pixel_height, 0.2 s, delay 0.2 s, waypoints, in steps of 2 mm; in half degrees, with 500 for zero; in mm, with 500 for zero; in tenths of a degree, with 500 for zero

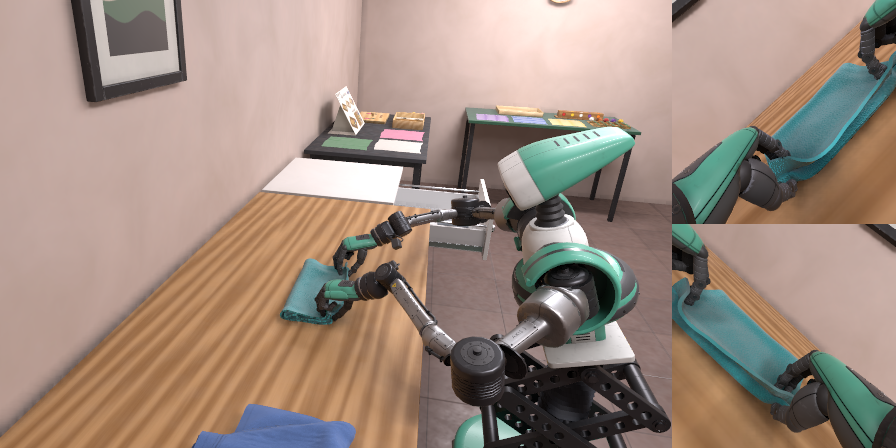R 49 719 1342, -33 94 -2, -94 -33 -6, 13, tips 15 29 125, 24 56 126, 6 58 126, -10 40 66, -22 39 60. L 7 720 1108, -30 95 13, 86 32 -39, 14, tips 15 -29 124, 24 -57 126, 7 -58 126, -10 -40 66, -21 -39 59. Base. Camera 1540, 1 39 92, 100 -3 0

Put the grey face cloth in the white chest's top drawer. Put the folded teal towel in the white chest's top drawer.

R342272408500500500487t500509498i499494499m500493498r500500500l500500500 L327314407500500499486t500492500i499510499m500509500r500499500l499500500 B500500500
